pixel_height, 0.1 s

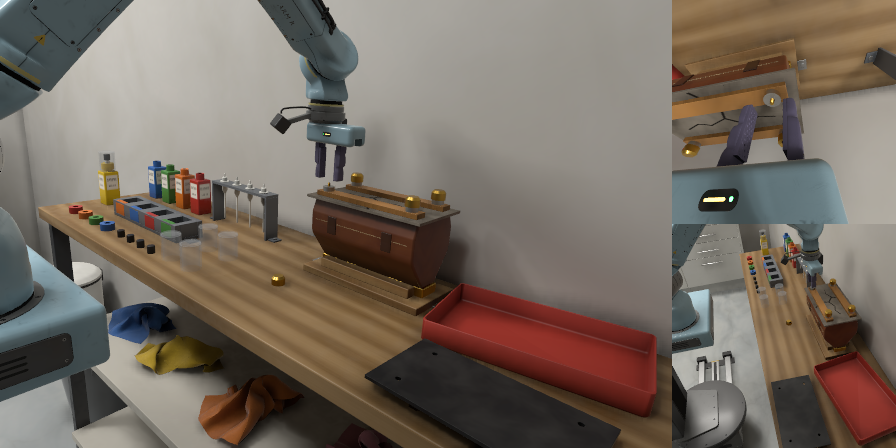R -16 152 853, -1 100 0, -75 0 66, 32. Base. Camera 350, 1 28 96, 100 -5 0

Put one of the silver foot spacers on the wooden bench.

R323180180500501500500 B500500500
